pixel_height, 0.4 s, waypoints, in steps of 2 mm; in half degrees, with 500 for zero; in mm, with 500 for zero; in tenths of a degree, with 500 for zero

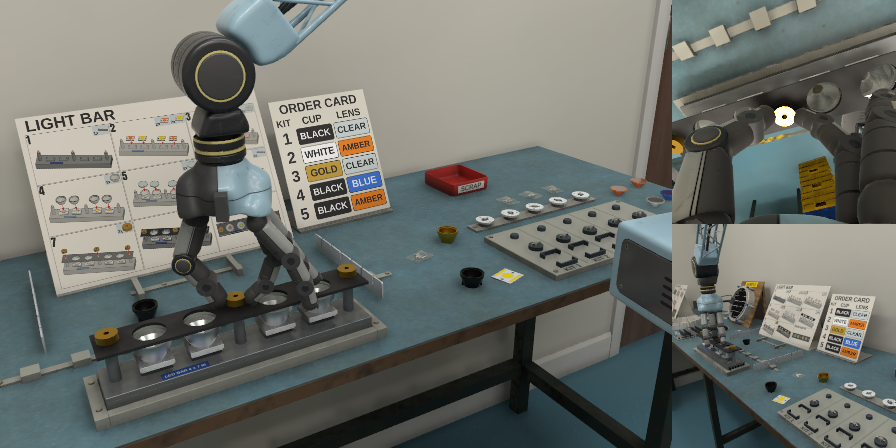R -146 400 741, -1 100 0, 99 1 10, 19, tips 0 -22 175, 30 103 174, 0 21 178, -30 94 176. Base. Camera 1308, -2 39 92, 100 4 0

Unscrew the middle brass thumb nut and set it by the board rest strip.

R233287455500503500502t500499500i500501499m500501500r500500500 B500500500
